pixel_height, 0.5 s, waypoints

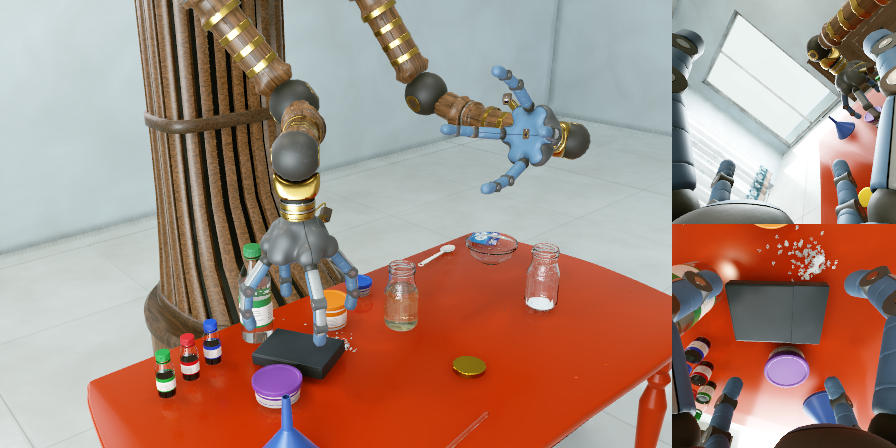R -69 584 1066, 0 100 0, 36 0 -93, 163, tips 0 -92 179, 91 -1 179, 0 91 179, -92 0 179. L 295 317 1274, -74 -24 -62, -66 15 73, 195, tips 0 110 179, 110 0 179, 0 -110 179, -110 0 179. Camera 689, -1 37 93, 100 2 0

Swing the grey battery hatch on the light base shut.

R300350022500501500501t500500500i500500500m500500500r500500501 L493130372
